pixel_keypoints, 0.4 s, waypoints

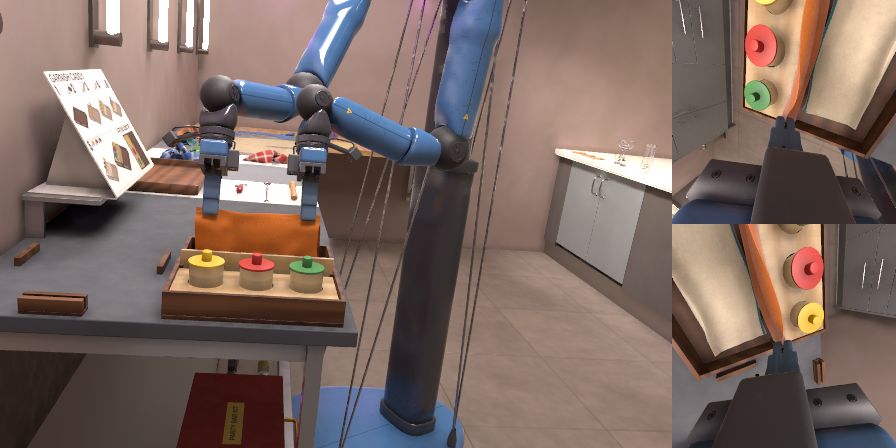R -238 -29 1100, -5 99 -12, 14 -11 -98, 2. L -54 -17 1124, -5 99 -12, -13 11 98, 2. Base. Camera 1286, 10 -96 -26

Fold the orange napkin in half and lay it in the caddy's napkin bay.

R379390507374482509373479504 L474401506470491509471489504 B500500500
